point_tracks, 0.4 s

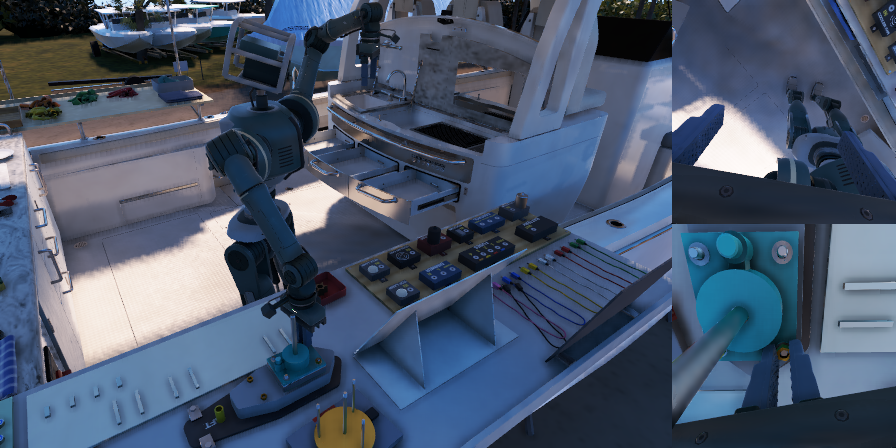R -77 280 1051, 0 86 51, -71 -35 61, 12. L 116 -512 1524, 0 86 51, -31 48 -82, 110. Base. Camera 865, 0 -86 -51
0: (301.2, 300.3, 0.990)
1: (307.8, 341.9, 1.041)
2: (298.9, 335.1, 1.061)
10: (369.2, 40.9, 1.464)
11: (363.2, 81.6, 1.471)
12: (372.3, 73.9, 1.578)
base: (0.000, 0.000, 0.000)

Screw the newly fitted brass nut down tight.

0: (301.4, 300.3, 0.991)
1: (312.9, 340.1, 1.047)
2: (294.3, 336.6, 1.057)
10: (369.3, 41.0, 1.464)
11: (363.3, 81.6, 1.471)
12: (372.4, 73.9, 1.578)
